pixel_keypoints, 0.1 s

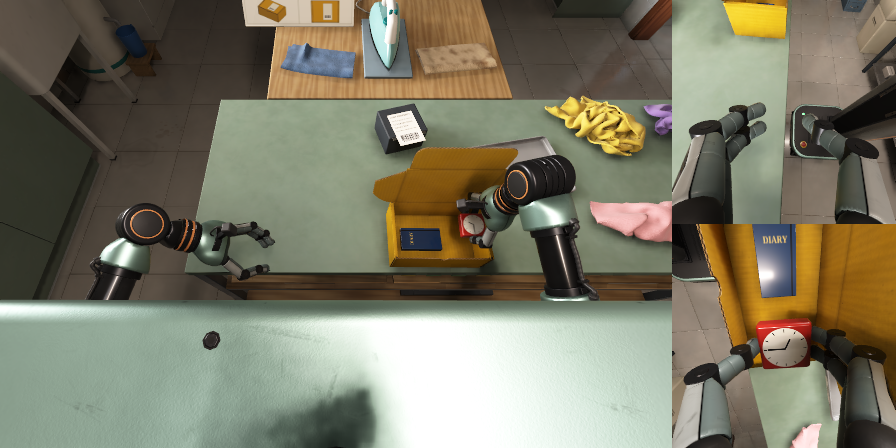R 318 3 691, 0 30 95, 1 -95 30, 50, tips 0 -33 145, 12 34 146, -12 35 147. L -158 67 651, 71 28 65, 2 91 -41, 40, tips 0 29 146, 12 -28 147, -12 -28 147. Base. Head 0 66. Camera 1600, 0 -41 -91

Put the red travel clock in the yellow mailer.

R651473568630522552626491551t500519495i500483497m500486498 L374524501425566498429523503t500500499i500499500m500499499 B500500500 E501500
